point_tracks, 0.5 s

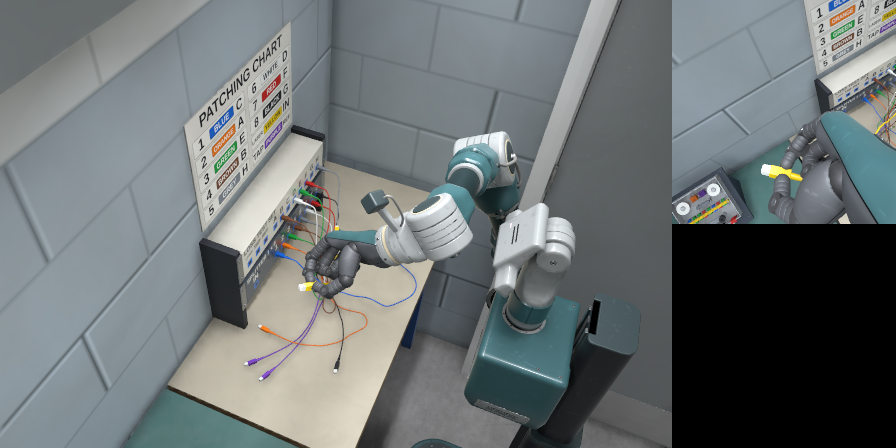R -38 98 922, -63 77 11, -43 -47 77, 0, tips 18 36 106, 19 56 109, 6 45 63, -10 43 56, -22 42 51. Base. Camera 1345, 4 -69 -72
0: (360.4, 227.1, 0.909)
1: (312.0, 292.2, 0.915)
2: (306.7, 284.8, 0.930)
3: (0.018, 0.036, 0.106)
4: (0.019, 0.056, 0.109)
5: (0.006, 0.045, 0.063)
6: (-0.010, 0.043, 0.056)
7: (-0.022, 0.042, 0.051)
base: (0.000, 0.000, 0.000)

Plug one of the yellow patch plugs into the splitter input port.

0: (360.2, 227.1, 0.909)
1: (311.9, 292.2, 0.915)
2: (306.6, 284.8, 0.930)
3: (0.019, 0.042, 0.103)
4: (0.020, 0.049, 0.105)
6: (-0.011, 0.043, 0.056)
7: (-0.021, 0.041, 0.051)
